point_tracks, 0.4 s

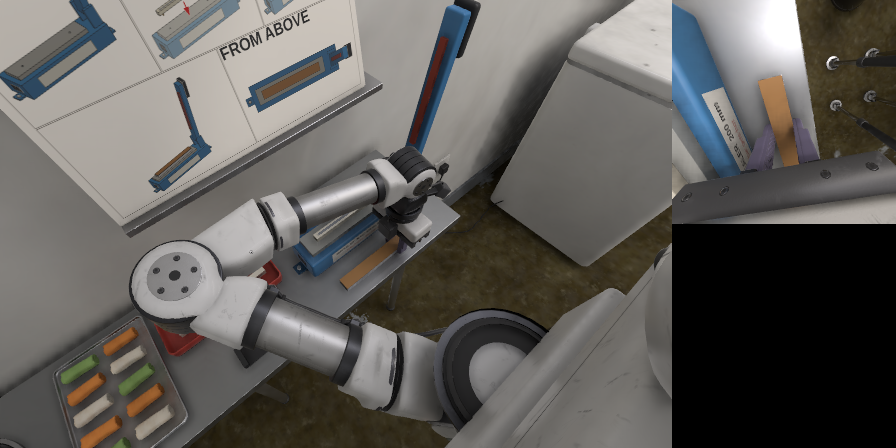R 130 39 713, 6 54 84, 63 63 -45, 25. Base. Camera 646, -6 -54 -84
0: (401.2, 209.1, 0.613)
1: (387.8, 234.4, 0.724)
2: (402.6, 248.2, 0.703)
base: (0.000, 0.000, 0.000)

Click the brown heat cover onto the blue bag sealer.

0: (402.6, 195.1, 0.580)
1: (392.5, 227.6, 0.685)
2: (399.5, 234.0, 0.676)
